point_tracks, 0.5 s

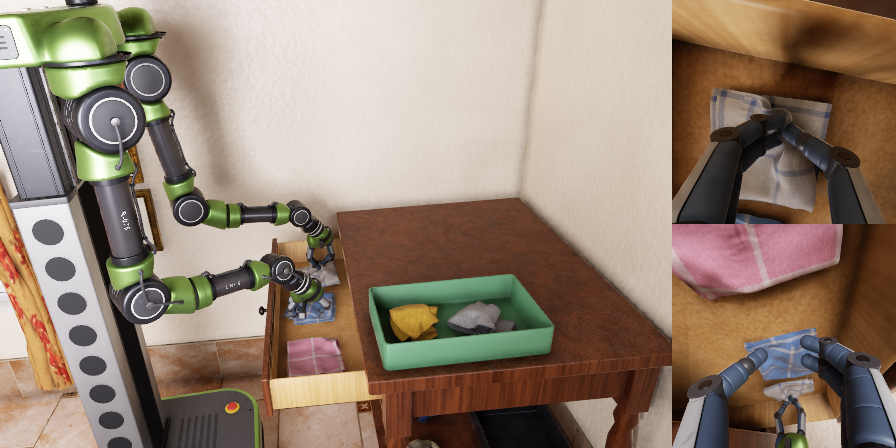R -76 255 1459, 2 63 78, -100 -1 4, 36, tips 0 -27 146, 12 26 146, -12 26 146. L -55 140 1777, 0 81 58, 98 -10 14, 0, tips 0 6 143, 12 -7 145, -12 -7 145. Base. Camera 1542, -5 -90 -43
0: (305.8, 289.4, 1.366)
1: (318.2, 311.4, 1.458)
2: (299.0, 311.0, 1.460)
3: (0.000, -0.027, 0.146)
4: (0.012, 0.026, 0.146)
5: (-0.012, 0.026, 0.146)
10: (318.8, 235.6, 1.707)
11: (322.3, 262.5, 1.779)
12: (316.7, 263.2, 1.776)
13: (0.000, 0.006, 0.143)
14: (0.012, -0.007, 0.145)
15: (-0.012, -0.007, 0.145)
base: (0.000, 0.000, 0.000)

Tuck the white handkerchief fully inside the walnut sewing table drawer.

0: (305.7, 289.4, 1.366)
1: (318.2, 311.4, 1.458)
2: (298.8, 311.0, 1.460)
10: (313.6, 233.1, 1.698)
11: (320.4, 259.6, 1.770)
12: (314.8, 260.7, 1.768)
13: (0.000, 0.002, 0.141)
14: (0.012, -0.002, 0.144)
15: (-0.012, -0.002, 0.143)
